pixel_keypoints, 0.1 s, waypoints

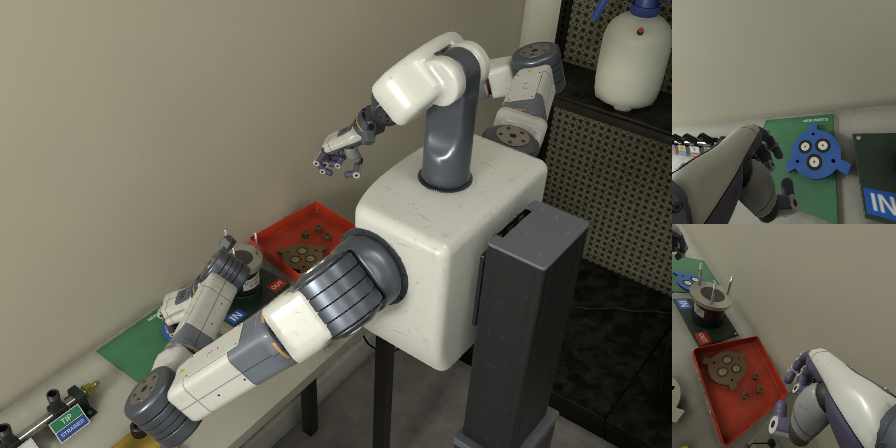R 7 -108 1863, 1 80 60, -97 -15 21, 15, tips 17 26 106, 17 68 108, 6 44 74, -10 40 66, -21 39 59. L -301 211 1654, 3 70 72, 99 5 -9, 17, tips 17 -24 107, 17 -69 108, 7 -43 74, -10 -41 66, -21 -40 59. Base. Camera 1227, -1 -80 -61

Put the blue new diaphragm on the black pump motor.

R502363500510432500494428501t500499500i500501500m500500500r500500500l500500499 L334607503354664503333661503t500500500i500500500m500499499r500500500l500500500 B500500500
